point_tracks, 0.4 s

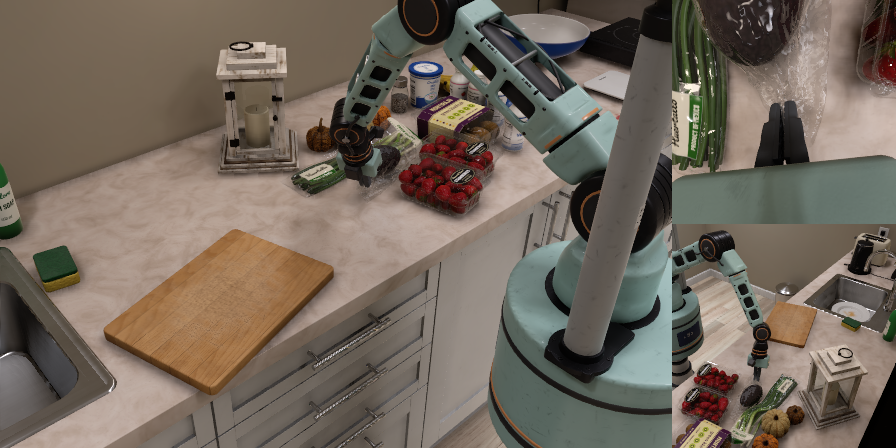R 70 -84 1579, 19 53 83, 91 24 -35, 2. Camera 836, 0 -82 -57
0: (357.2, 154.4, 1.480)
1: (361.2, 185.3, 1.583)
2: (370.0, 187.4, 1.576)

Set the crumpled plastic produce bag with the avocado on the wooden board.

0: (361.2, 137.8, 1.469)
1: (364.2, 169.8, 1.573)
2: (374.3, 172.1, 1.564)
